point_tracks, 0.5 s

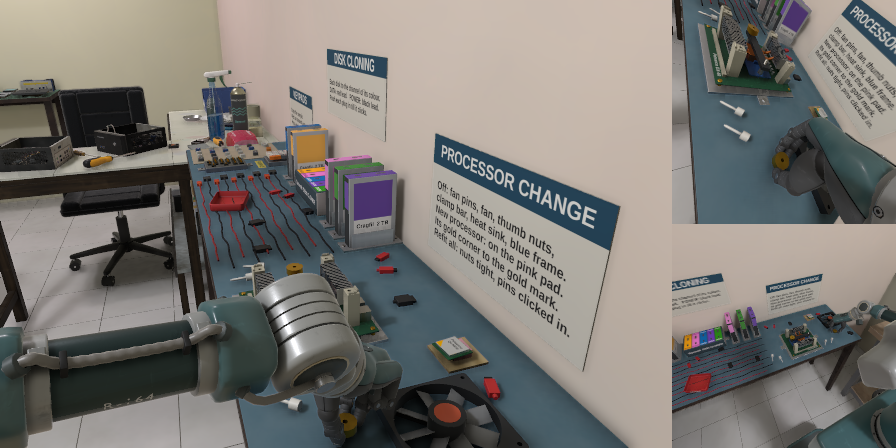R 10 222 545, 0 91 41, 47 -36 81, 19, tips 14 30 124, 24 64 126, 6 63 125, -10 42 56, -22 42 51. Base. Camera 429, -1 -92 -38
0: (345.1, 333.3, 0.497)
1: (336.2, 433.9, 0.530)
2: (351.7, 410.1, 0.561)
3: (0.014, 0.030, 0.124)
4: (0.024, 0.064, 0.126)
5: (0.006, 0.063, 0.125)
6: (-0.010, 0.042, 0.056)
7: (-0.022, 0.042, 0.051)
base: (0.000, 0.000, 0.000)

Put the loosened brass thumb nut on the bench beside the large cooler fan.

0: (344.8, 334.4, 0.497)
1: (333.9, 437.9, 0.526)
2: (353.2, 408.3, 0.565)
3: (0.015, 0.024, 0.124)
4: (0.024, 0.070, 0.126)
5: (0.006, 0.069, 0.125)
